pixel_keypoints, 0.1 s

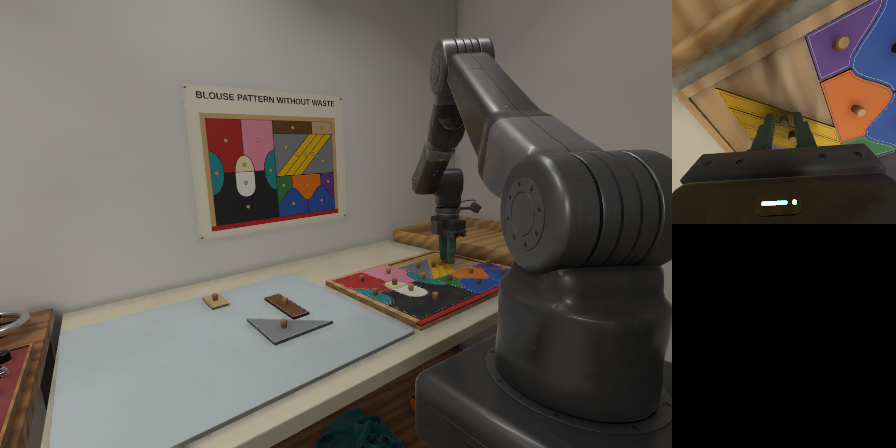R 327 100 1017, 4 98 18, 26 16 -95, 28. Base. Camera 1128, -4 -98 -18

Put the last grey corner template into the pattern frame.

R610487500605545500614551500
